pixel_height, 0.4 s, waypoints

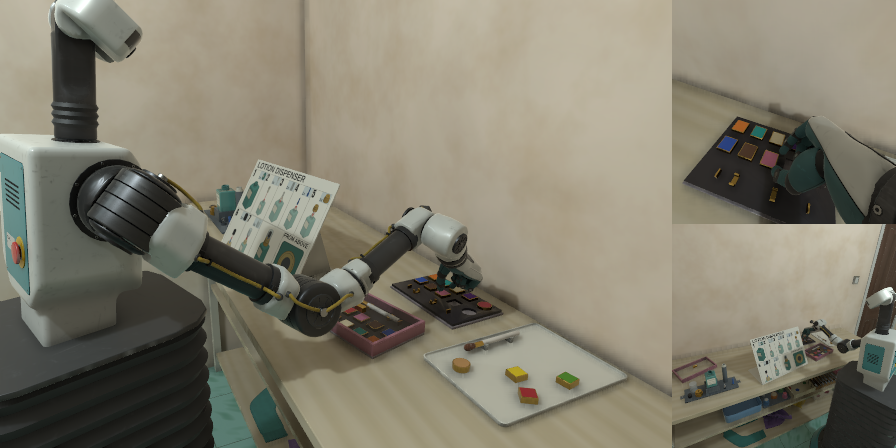R 265 487 1062, -22 89 40, 90 2 44, 9, tips 16 30 124, 16 65 125, 6 43 69, -10 40 62, -21 39 56. Base. Camera 534, 0 30 95, 100 -1 0

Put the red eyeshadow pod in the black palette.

R475309061453526492511t500492500i500507500m500500505r500500504l500500503 B500500500
